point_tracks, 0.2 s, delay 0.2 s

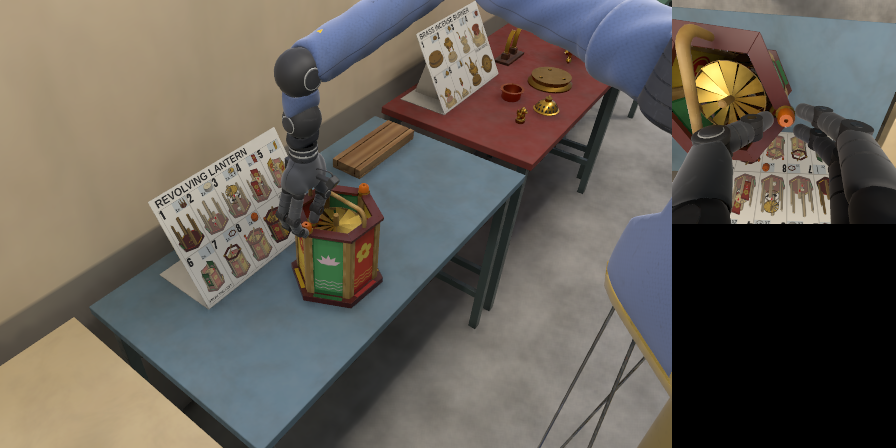R -66 -6 1284, 0 75 66, -63 51 -58, 27, tips 0 -26 177, 15 24 178, -15 24 178. Base. Camera 1078, 0 -76 -65
0: (303.5, 177.1, 1.205)
1: (312.3, 215.0, 1.298)
2: (298.3, 225.7, 1.270)
3: (0.000, -0.026, 0.177)
4: (0.015, 0.024, 0.178)
5: (-0.015, 0.024, 0.178)
base: (0.000, 0.000, 0.000)

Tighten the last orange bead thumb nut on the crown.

0: (301.9, 177.1, 1.206)
1: (303.7, 213.5, 1.302)
2: (304.2, 227.2, 1.267)
